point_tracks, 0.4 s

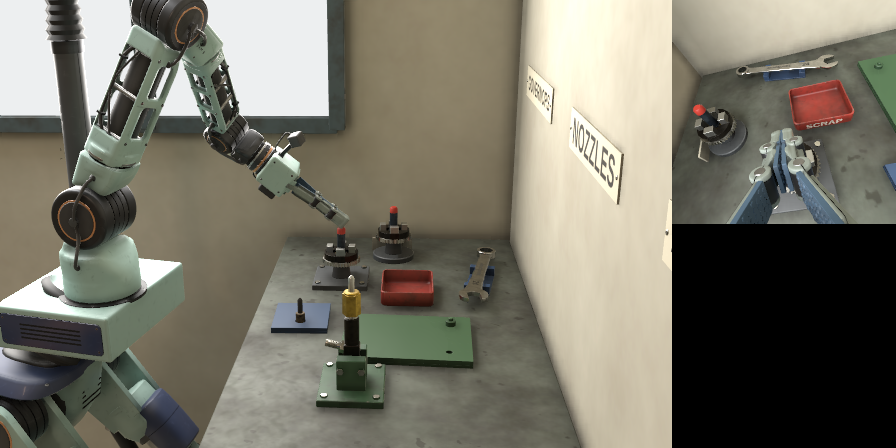R 5 -12 1662, 78 60 18, -2 31 -95, 0. Base. Camera 640, -1 -95 -31
0: (290.4, 180.3, 1.640)
1: (337.8, 215.3, 1.671)
2: (337.7, 218.3, 1.652)
base: (0.000, 0.000, 0.000)

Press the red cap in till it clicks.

0: (291.6, 188.7, 1.645)
1: (337.8, 224.7, 1.677)
2: (337.7, 227.8, 1.658)
